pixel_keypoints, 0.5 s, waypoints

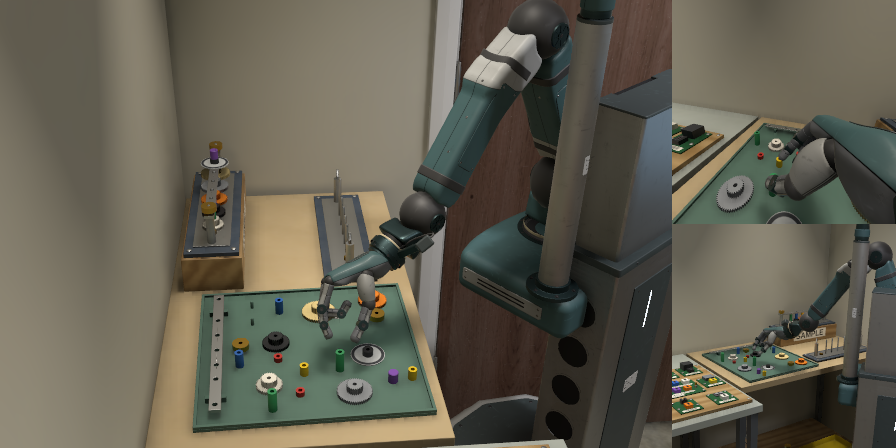R 9 170 1258, -11 98 -18, -99 -13 -8, 15, tips 15 26 125, 15 68 125, 7 44 74. Base. Camera 1641, 0 -87 -49

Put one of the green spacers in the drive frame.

R504556452514662500491667489t500500499i500500500m500500500
